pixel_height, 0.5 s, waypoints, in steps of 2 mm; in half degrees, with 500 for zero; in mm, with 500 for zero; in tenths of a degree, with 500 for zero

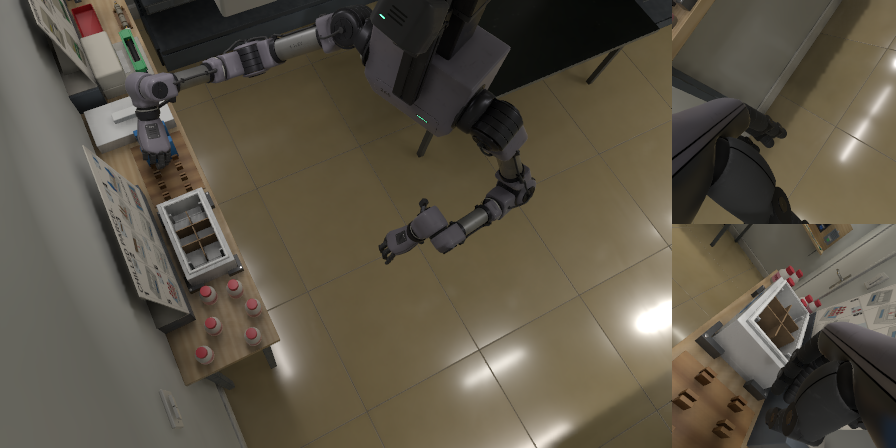R -425 1351 730, -23 96 -18, 46 -5 -89, 13, tips 15 33 124, 22 61 125, 5 61 125, -11 40 66, -27 38 59. L 320 1497 533, 33 94 1, 94 -33 10, 96, tips 15 12 123, 26 -105 124, 5 -106 125, -16 -106 122, -40 -102 103. Base. Camera 2369, 7 93 37, 100 -7 0

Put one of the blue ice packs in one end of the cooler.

R152136504500500501499t500500500i500500500r500500500l500500500 L401244436500500500500t500500500i500500500m500500500 B500500500
